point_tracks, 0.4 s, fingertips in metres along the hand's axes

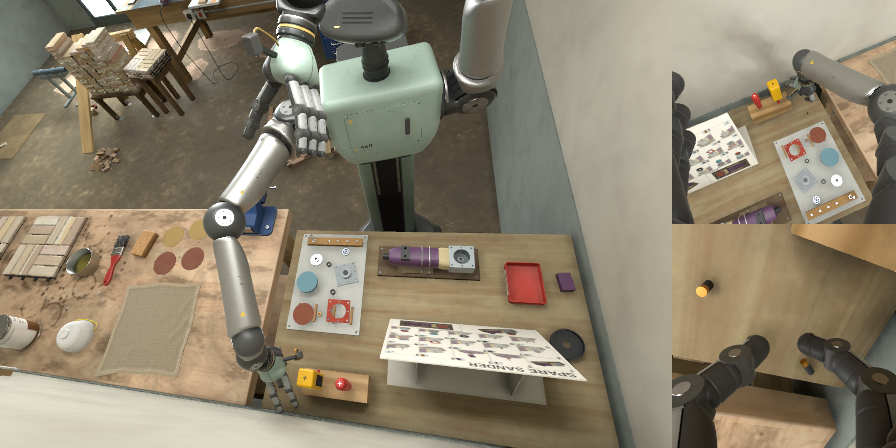R -157 443 1002, 21 54 81, 24 78 -58, 19, tips 0 -20 145, 23 102 129, 0 17 146, -23 102 129. L -95 -144 549, -21 95 23, -78 -31 54, 126, tips 0 76 145, 23 -74 147, 0 -74 147, -23 -74 147. Base. Camera 1087, -21 -48 -85
0: (268.2, 361.3, 0.904)
1: (282.2, 362.5, 1.013)
2: (284.1, 375.9, 0.990)
3 thumb: (0.000, -0.020, 0.145)
4 index: (0.023, 0.102, 0.129)
5 middle: (0.000, 0.017, 0.146)
6 ring: (-0.023, 0.102, 0.129)
10: (290.8, 59.7, 0.521)
11: (249.5, 129.8, 0.588)
12: (310.5, 144.4, 0.509)
13 thumb: (0.000, 0.076, 0.145)
14 index: (0.023, -0.074, 0.147)
15 middle: (0.000, -0.074, 0.147)
16 ring: (-0.023, -0.074, 0.147)
base: (0.000, 0.000, 0.000)

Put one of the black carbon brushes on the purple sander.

0: (274.5, 343.4, 0.918)
1: (288.7, 346.1, 1.027)
2: (287.2, 359.5, 1.006)
5 middle: (0.000, 0.018, 0.146)
10: (290.7, 59.5, 0.521)
11: (249.4, 129.6, 0.588)
12: (310.4, 144.1, 0.510)
